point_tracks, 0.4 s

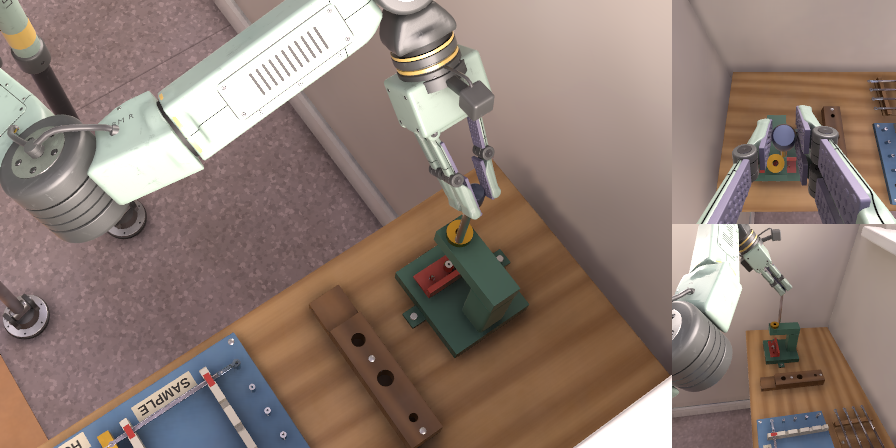R 144 -36 986, 36 79 49, -83 51 -21, 21. Camera 1218, 0 -38 -93
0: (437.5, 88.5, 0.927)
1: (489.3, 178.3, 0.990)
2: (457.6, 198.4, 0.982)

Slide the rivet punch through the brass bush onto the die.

0: (439.7, 79.0, 0.946)
1: (488.7, 168.8, 1.008)
2: (461.6, 186.0, 1.001)
